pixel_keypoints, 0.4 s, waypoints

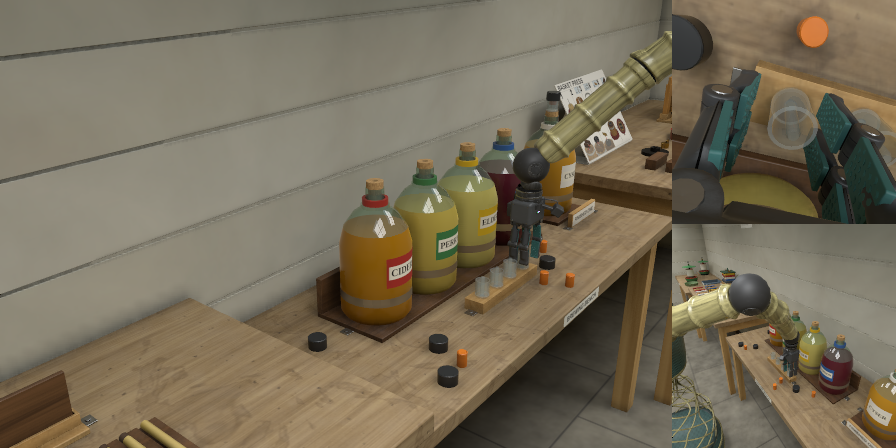R 479 74 1716, 3 93 35, -67 28 -69, 47. Base. Camera 770, -3 -93 -36

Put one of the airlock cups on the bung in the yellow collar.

R689476500690538496682546504 B500500500
